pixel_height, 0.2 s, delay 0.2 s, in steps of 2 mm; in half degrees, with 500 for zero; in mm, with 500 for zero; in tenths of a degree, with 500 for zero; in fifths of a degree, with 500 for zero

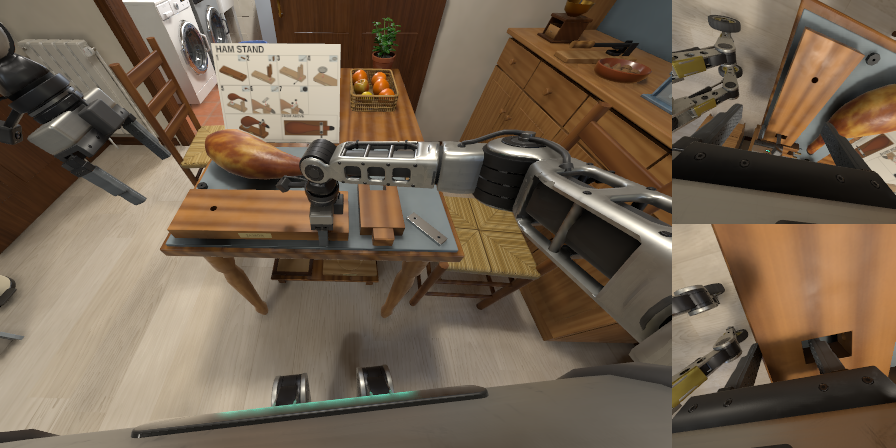R -29 470 337, 0 100 0, 2 0 100, 64. L -331 271 317, 34 94 3, -9 0 100, 110. Base. Head -5 53. Camera 1267, 0 80 60, 100 0 0

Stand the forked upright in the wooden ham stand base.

R324226404500500500502 L148172498 B500500500
